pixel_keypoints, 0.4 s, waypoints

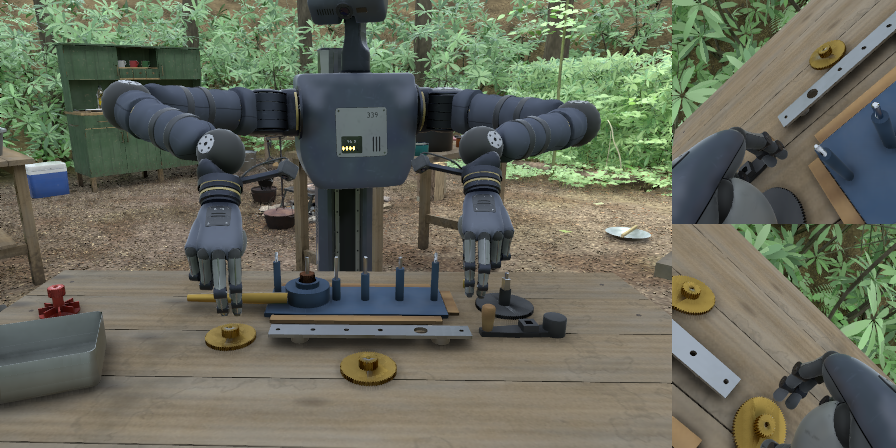R -149 107 726, 1 96 28, 9 27 -96, 37, tips 15 21 125, 24 73 125, 6 74 125, -9 40 65, -21 39 59. L 220 85 821, 1 96 28, 14 -28 95, 88, tips 15 5 124, 24 -98 125, 6 -98 125, -10 -40 66, -21 -39 60. Base. Camera 360, -1 -96 -27

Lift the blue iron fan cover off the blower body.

R402439502402551501413572503t500498500i500500500m500501500r500500501l500500501 L534439501544531499524564501t500500500i500500500m500500500r500500500l500500500 B500500500
